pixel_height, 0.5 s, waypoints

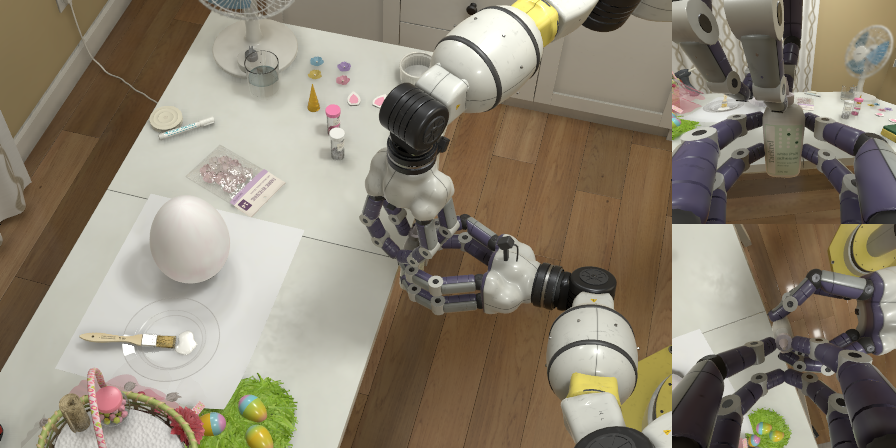R 93 1489 1097, 0 100 0, 81 0 -58, 21, tips 28 -23 234, 29 23 234, -29 10 229, -29 -9 229. L 118 1566 1121, -91 13 39, 39 0 92, 56, tips 29 40 234, 29 -42 234, -29 -42 234, -29 41 234. Camera 1670, -2 79 61, 100 3 0

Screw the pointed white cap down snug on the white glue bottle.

R406240181501499500516t501490500i500509500m500515503r500484503 L416255105501498499485t500474491i500538487m500539487r500463487
